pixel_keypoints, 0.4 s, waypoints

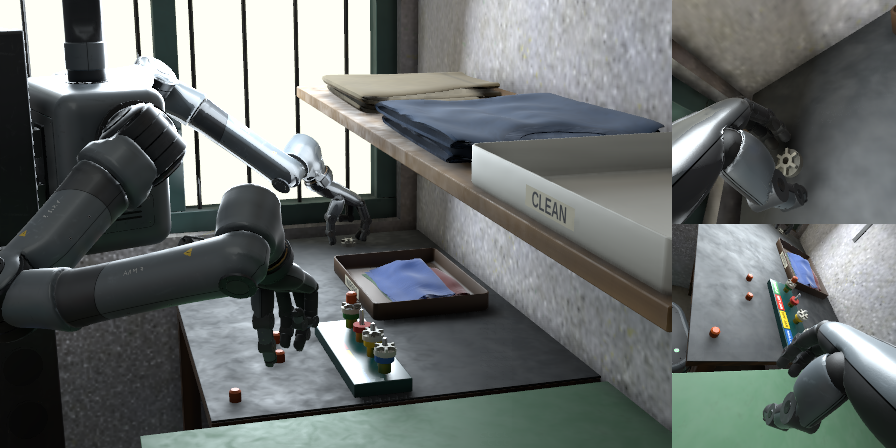R -72 160 1346, 2 97 23, 40 -22 89, 46, tips 16 16 124, 26 78 124, 6 78 124, -13 40 66. L 25 27 2287, 1 97 26, -87 14 -48, 56, tips 17 -10 124, 27 -83 124, 6 -83 125, -13 -40 67. Base. Camera 633, -1 -97 -26

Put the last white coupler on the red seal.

R442549500432694498456668501t500500500i500501500m500501500r500500500 L511444502497526502523520501t500500500i500500501m500500500r500500500 B500500500
